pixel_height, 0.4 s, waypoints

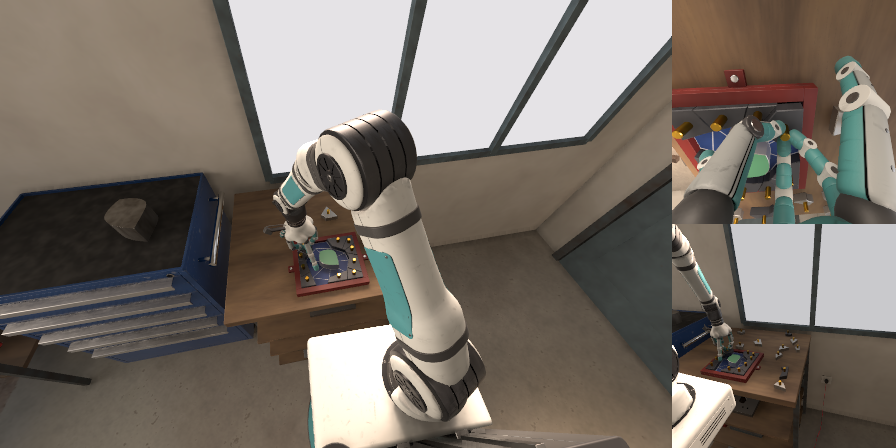R -111 745 490, 6 100 6, 70 -8 70, 6, tips 0 -11 146, 90 -29 145, 7 10 146, -6 9 146, -98 -32 141. Base. Camera 804, 0 79 62, 100 0 0

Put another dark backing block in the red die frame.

R303244051500500500494t500516490i500500500m489487490r511490491l499500499 B500500500
